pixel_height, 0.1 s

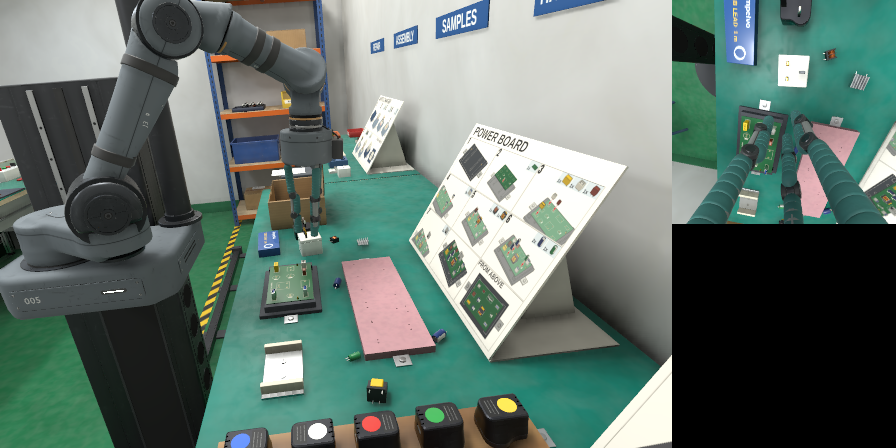R -78 302 775, -6 100 -1, 52 4 86, 31. Base. Camera 396, -3 36 93, 100 7 0

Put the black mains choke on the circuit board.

R314220094503463498500 B500500500
